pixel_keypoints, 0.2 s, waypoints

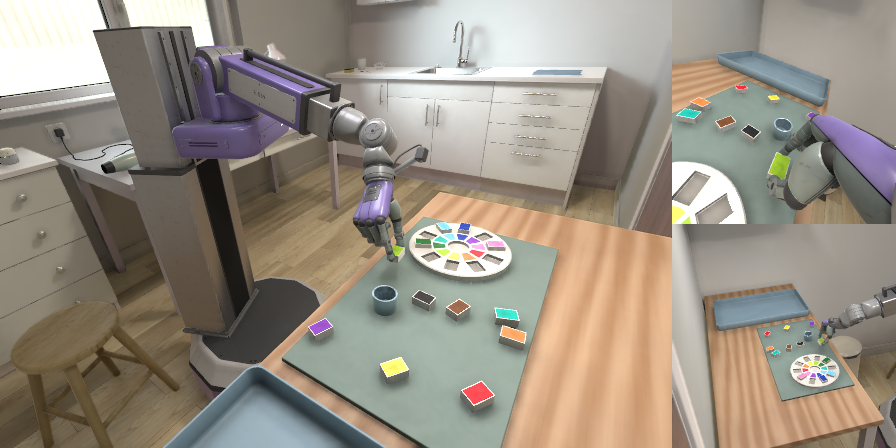R 116 49 680, 37 89 26, -53 44 -73, 11, tips 15 25 122, 16 69 123, 7 32 71, -8 28 65, -17 31 57. Base. Camera 1245, -6 -87 -48

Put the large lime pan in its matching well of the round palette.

R548448514569528500564536514t501510497i501490498m500501498r499500499l500500500 B500500500
